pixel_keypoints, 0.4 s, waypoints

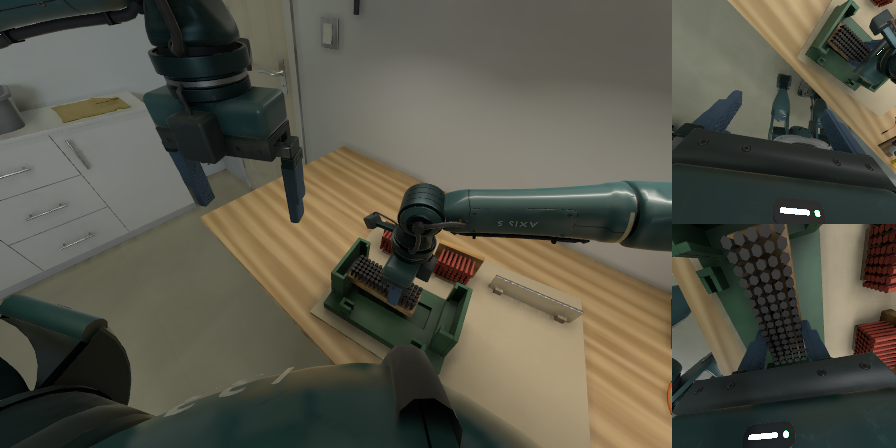R 127 131 501, 1 72 69, 54 -59 60, 45. L -104 -26 294, 0 72 70, 97 17 -18, 110. Base. Camera 1323, 0 -72 -70

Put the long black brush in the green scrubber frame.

R581538479567616477577585469 L377302498 B499500500
